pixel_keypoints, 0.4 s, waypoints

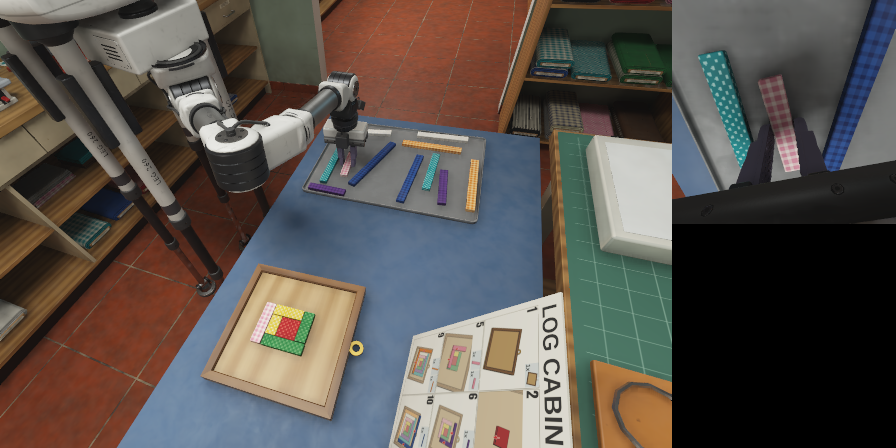R 34 -182 953, 8 64 76, 96 16 -24, 23. Base. Camera 638, -9 -64 -77

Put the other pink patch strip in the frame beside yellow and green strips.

R508347492507401490514402495
